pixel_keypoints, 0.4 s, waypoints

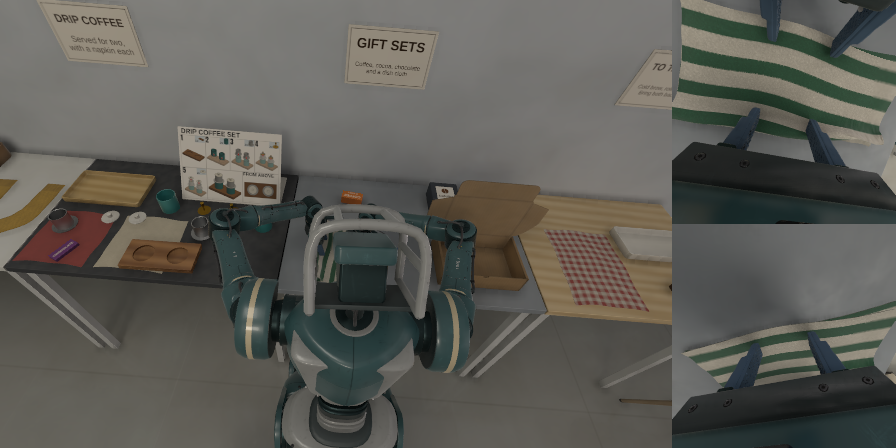R 54 97 1297, -29 62 73, -12 74 -67, 65. L -50 81 1302, 17 67 73, -12 75 -66, 65. Base. Camera 1058, 5 -66 -75

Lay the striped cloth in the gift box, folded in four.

R524511505514526505512551505 L480501506485545506488519505 B500500500
